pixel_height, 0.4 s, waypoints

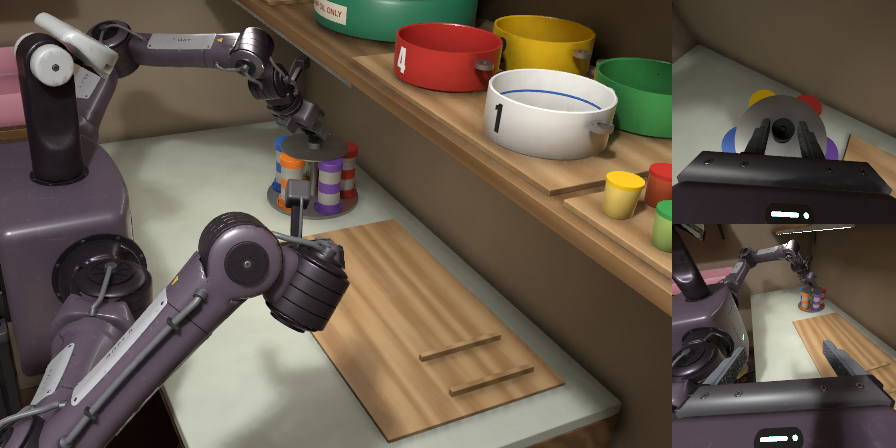R -51 500 799, -22 36 91, 97 0 23, 110. L -10 664 1556, 45 71 54, 77 0 -64, 39. Base. Camera 827, 3 50 87, 100 -5 0

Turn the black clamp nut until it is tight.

R273251327500500500500 L315130165501444500489 B500500500
